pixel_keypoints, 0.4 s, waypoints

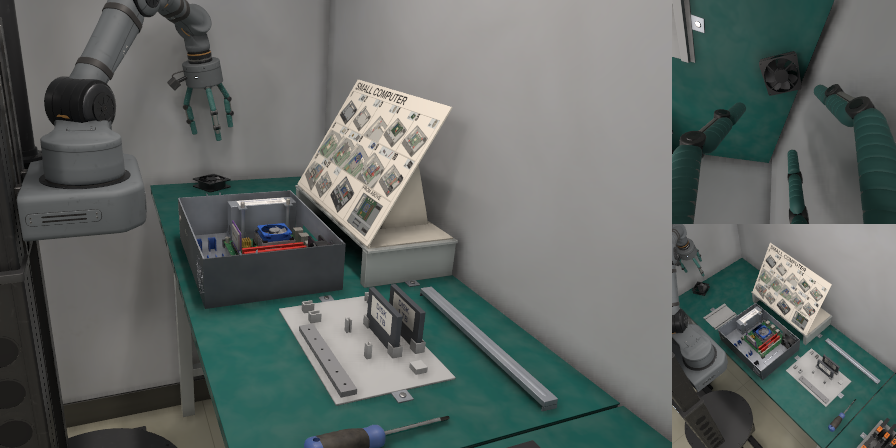R -347 -265 1585, 8 86 50, -99 -1 17, 105. Base. Camera 491, 5 -93 -35

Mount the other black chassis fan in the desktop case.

R372372532400429531360429531 B500500500
